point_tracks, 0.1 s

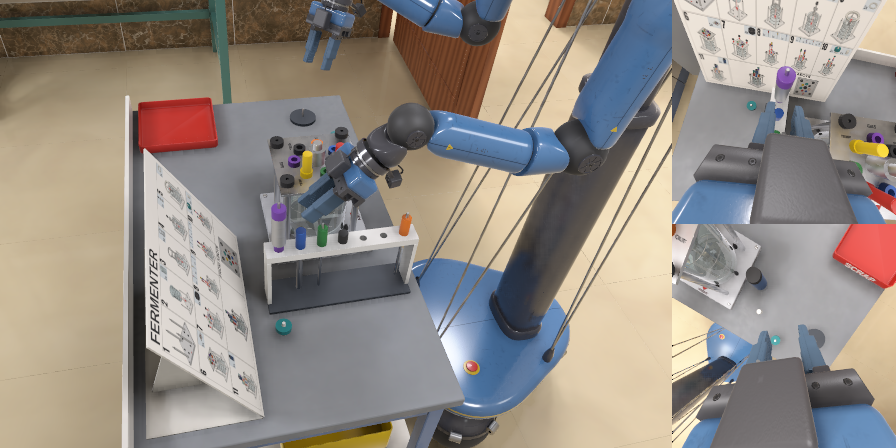R -43 -380 1384, -31 86 40, -80 -46 37, 40. L -46 -28 1030, -74 57 36, -22 -71 67, 25. Base. Camera 959, 7 -69 -72
0: (332.8, 8.2, 1.336)
1: (327.0, 64.7, 1.372)
2: (306.5, 55.4, 1.395)
10: (360.9, 164.7, 0.987)
11: (306.2, 197.7, 1.045)
12: (311.3, 215.8, 1.015)
base: (0.000, 0.000, 0.000)

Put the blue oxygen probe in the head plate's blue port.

0: (333.0, 8.1, 1.336)
1: (327.2, 64.6, 1.372)
2: (306.7, 55.3, 1.395)
10: (359.7, 167.0, 0.985)
11: (305.1, 200.5, 1.043)
12: (310.4, 218.6, 1.013)
